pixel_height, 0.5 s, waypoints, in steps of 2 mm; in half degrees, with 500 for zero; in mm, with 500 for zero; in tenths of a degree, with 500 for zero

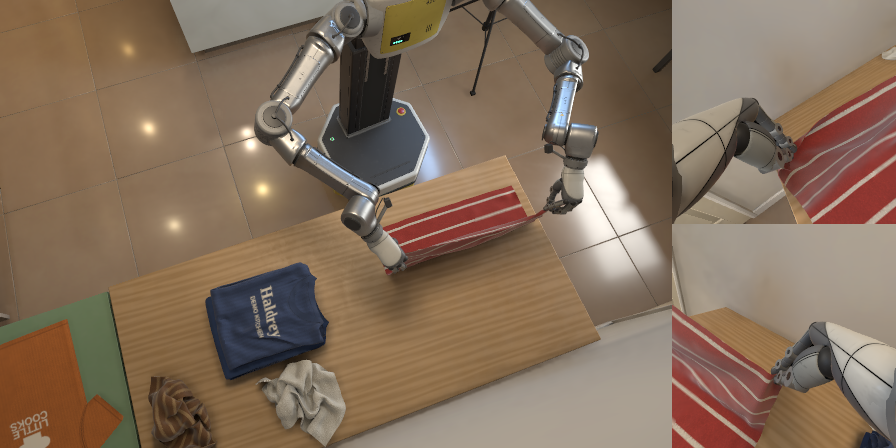R 200 1427 389, 35 94 3, 49 -16 -86, 0, tips 18 45 135, 27 53 135, 7 52 136, -11 51 132. L 669 1427 555, -20 96 -19, -16 16 98, 0, tips 18 -46 133, 27 -51 135, 5 -54 136, -11 -52 132. Base. Camera 2459, 0 94 33, 100 0 0

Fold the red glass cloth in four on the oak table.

R404275495509501504500t503523490i495487495m499492496r500500500 L550224495510499504500t501484493i495511495m501506496r500499500 B500500500
